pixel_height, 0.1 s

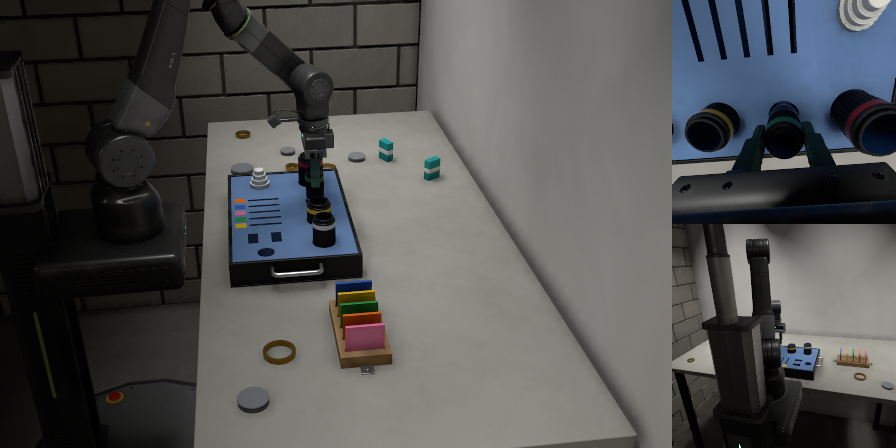R -58 789 1644, 0 100 0, -13 0 99, 41. Base. Camera 903, 0 49 87, 100 1 0

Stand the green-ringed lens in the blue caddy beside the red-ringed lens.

R313180106500500500492 B500500500
